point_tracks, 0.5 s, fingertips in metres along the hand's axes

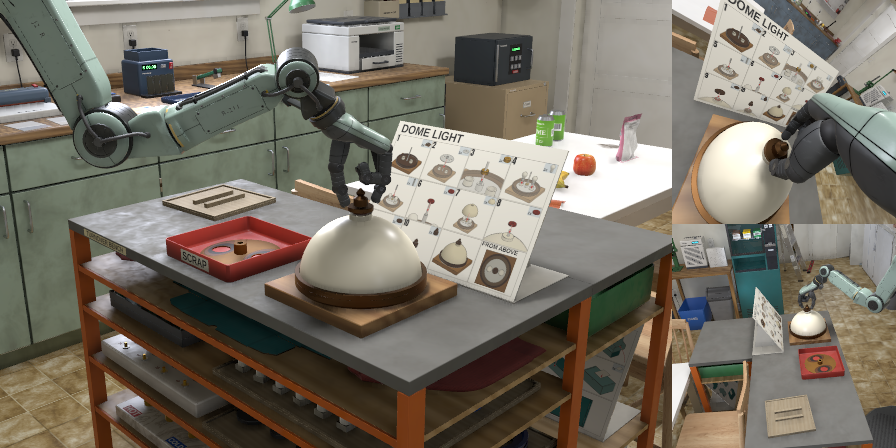R 45 -52 1450, 1 95 31, 93 -12 35, 24, tips 20 26 149, 20 87 150, 8 52 89, -13 48 79. Base. Camera 606, -1 -95 -31
0: (359.8, 129.4, 1.413)
1: (348.4, 195.8, 1.442)
2: (370.8, 193.2, 1.458)
3 thumb: (0.020, 0.026, 0.149)
4 index: (0.020, 0.087, 0.150)
5 middle: (0.008, 0.052, 0.089)
6 ring: (-0.013, 0.048, 0.079)
base: (0.000, 0.000, 0.000)

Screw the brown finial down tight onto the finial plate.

0: (360.0, 129.3, 1.413)
1: (354.9, 197.5, 1.432)
2: (364.7, 191.2, 1.470)
4 index: (0.019, 0.086, 0.150)
5 middle: (0.007, 0.053, 0.089)
